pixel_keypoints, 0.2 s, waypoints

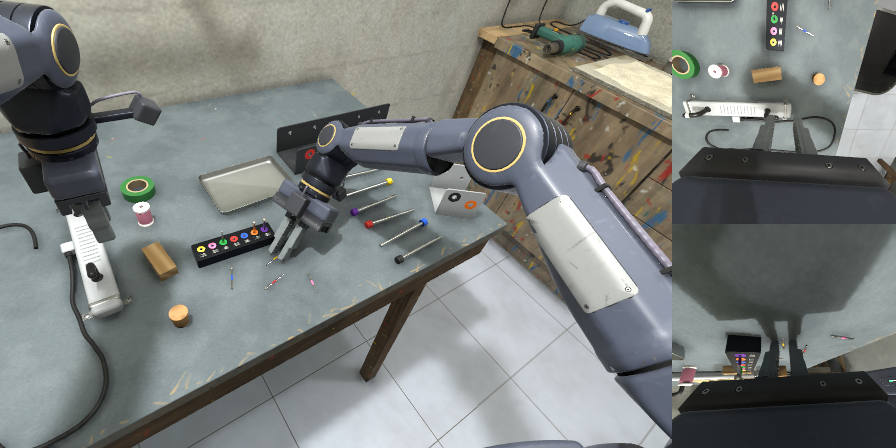R -104 49 685, -51 85 13, 78 52 -35, 14. L -305 -1 478, -13 69 71, 50 67 -55, 26. Camera 554, 14 -68 -72

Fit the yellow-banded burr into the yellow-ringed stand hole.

R476455501439534497447542504 L231382501
